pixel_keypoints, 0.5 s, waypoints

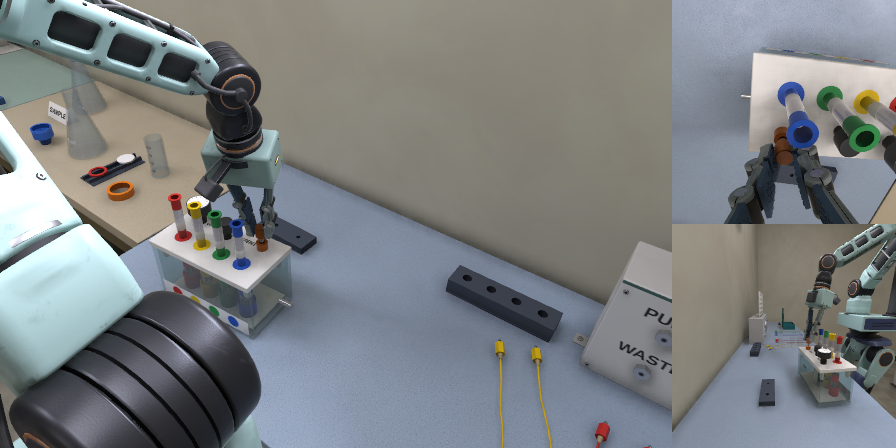R -126 1 805, 2 62 78, -99 -12 12, 17. Base. Camera 1443, 2 -79 -62

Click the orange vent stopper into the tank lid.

R412434512429510512418508509 B500500500
